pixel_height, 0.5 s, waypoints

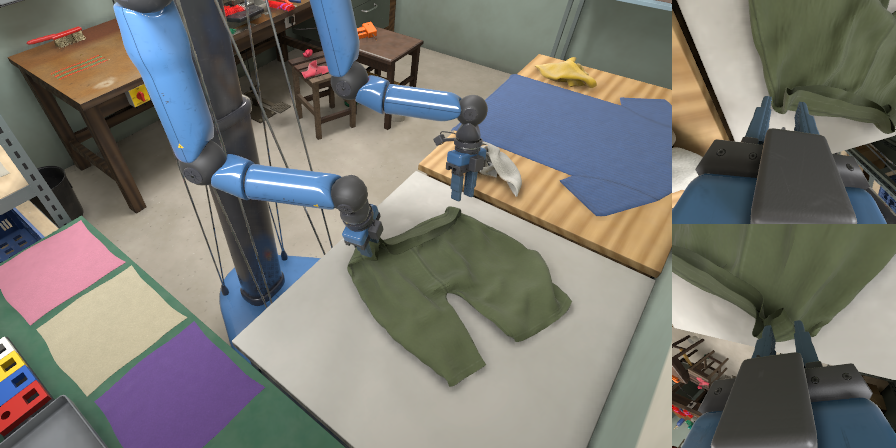R 56 807 701, 21 95 21, -43 29 -86, 30. L 317 804 876, 1 95 -31, -85 -16 -50, 36. Base. Camera 1047, -2 72 69, 100 3 0

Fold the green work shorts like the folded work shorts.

R369247232523475486500 L460192240490502511500 B500500500
